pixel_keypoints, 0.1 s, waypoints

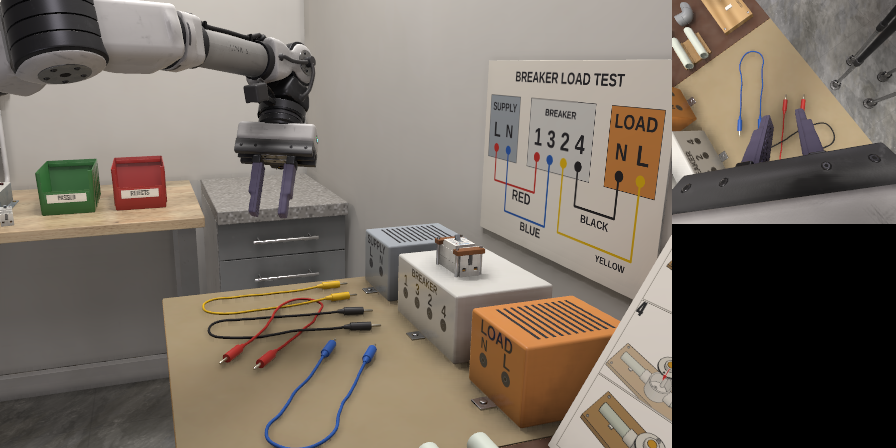R -93 -23 860, -10 94 -31, -99 -6 12, 30. Camera 401, -1 -97 -25

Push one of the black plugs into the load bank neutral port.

R442384520462495521427496506
